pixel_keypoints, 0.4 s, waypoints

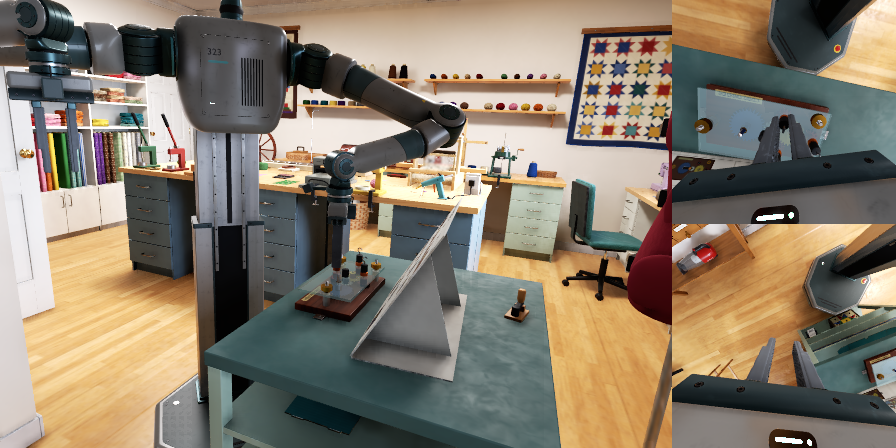R -529 -112 807, -4 97 24, 84 -10 54, 33. L 2 101 1127, -4 97 24, 7 -24 97, 16. Base. Camera 442, 4 -97 -24

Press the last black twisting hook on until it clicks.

R219315500 L501486499500549492499553506
